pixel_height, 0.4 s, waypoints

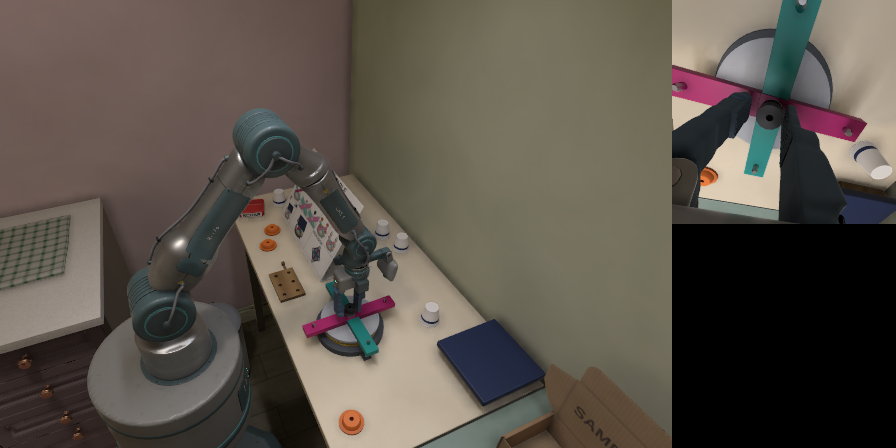R 56 935 834, 1 100 0, 91 -1 41, 41. Base. Camera 1022, 0 61 79, 100 0 0

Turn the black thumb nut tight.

R350303087500400500500 B500500500
